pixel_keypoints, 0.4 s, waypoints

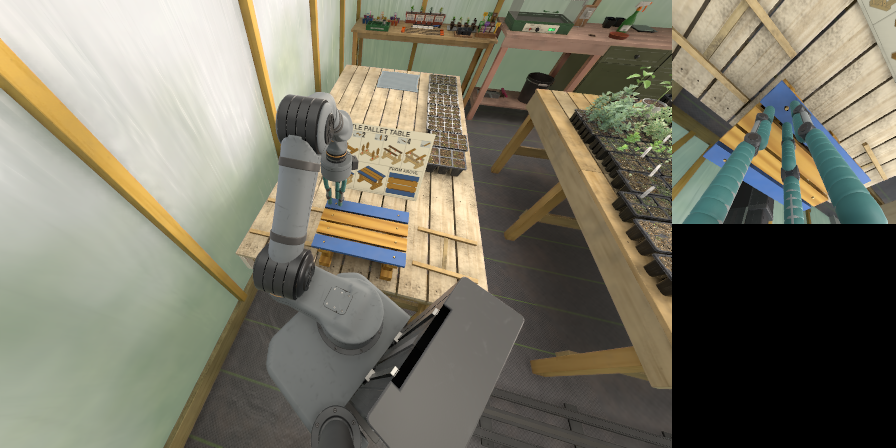R -1 -92 863, -1 59 81, 24 -79 57, 30. Base. Camera 835, 0 -58 -81

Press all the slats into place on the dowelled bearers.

R499435526497476524500462523 B500500500
